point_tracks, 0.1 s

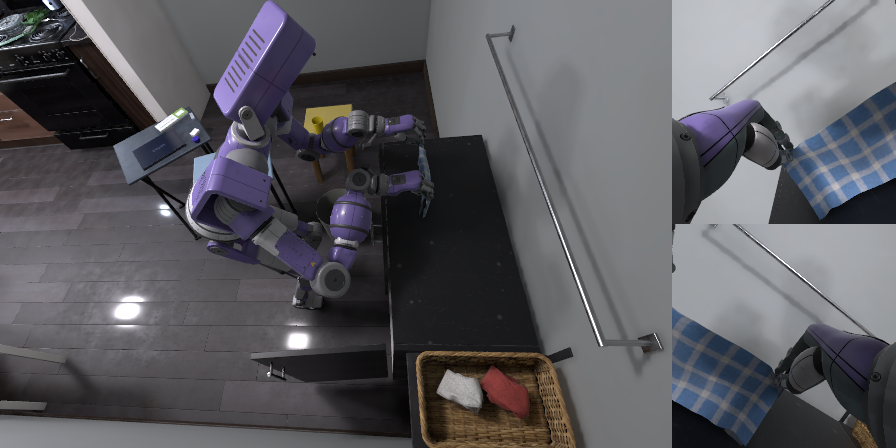R 278 -100 979, 74 37 56, 67 -37 -65, 0, tips 16 39 124, 21 52 126, 4 50 125, -12 51 121. L 287 -285 1090, 74 38 56, -67 37 65, 0, tips 15 -39 124, 22 -53 126, 5 -53 125, -12 -56 121. Base. Camera 1750, -15 -52 -84
0: (400.9, 173.0, 0.911)
1: (422.6, 192.1, 0.985)
2: (428.1, 189.3, 0.972)
3: (0.016, 0.039, 0.124)
4: (0.021, 0.052, 0.126)
5: (0.004, 0.050, 0.125)
6: (-0.012, 0.051, 0.121)
10: (396.4, 120.7, 1.023)
11: (416.1, 141.6, 1.097)
12: (421.0, 138.5, 1.084)
13: (0.015, -0.039, 0.124)
14: (0.022, -0.053, 0.126)
15: (0.005, -0.053, 0.125)
16: (-0.012, -0.056, 0.121)
base: (0.000, 0.000, 0.000)

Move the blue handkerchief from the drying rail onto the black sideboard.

0: (397.3, 175.7, 0.922)
1: (418.9, 194.4, 0.996)
2: (424.3, 191.7, 0.983)
3: (0.017, 0.055, 0.118)
4: (0.020, 0.039, 0.121)
5: (0.005, 0.047, 0.123)
10: (393.2, 123.6, 1.034)
11: (412.7, 144.2, 1.108)
12: (417.6, 141.2, 1.095)
13: (0.016, -0.056, 0.117)
14: (0.020, -0.042, 0.121)
15: (0.005, -0.047, 0.123)
16: (-0.012, -0.055, 0.121)
